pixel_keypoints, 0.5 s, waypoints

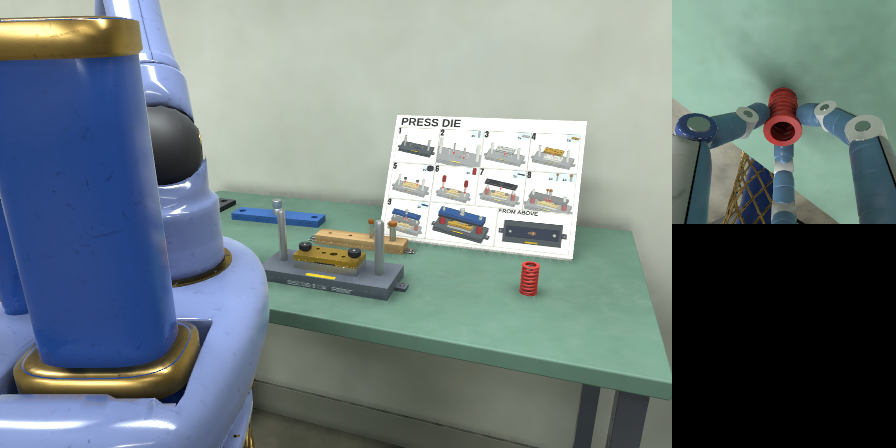R -432 31 1173, 3 94 33, 100 -1 -4, 25, tips 0 -22 146, 18 10 147, -17 9 147. Base. Camera 469, -3 -94 -34

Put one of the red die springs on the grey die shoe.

R347371443346458446361459443t500513495i482490490m517491491 B500500500
